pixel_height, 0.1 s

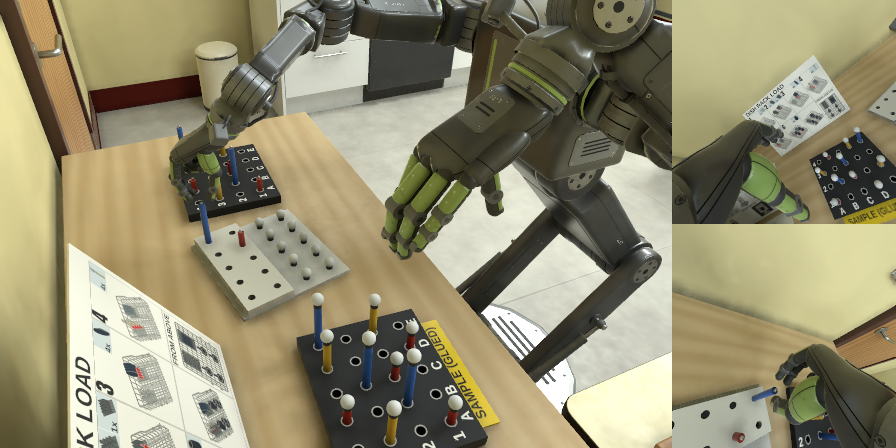R -244 541 787, 1 100 0, -99 1 13, 22, tips 15 28 124, 24 65 126, 7 65 125, -9 40 66, -22 40 59. L 110 318 419, 0 100 0, 93 0 38, 96, tips 15 12 123, 21 -106 124, 4 -106 125, -13 -107 122, -28 -104 102. Base. Camera 678, 0 61 79, 100 0 0

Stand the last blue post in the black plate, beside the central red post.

R200196128500500500490t500505500i500494500m500495500r500500500l500500500 L444217359500500500500 B500500500
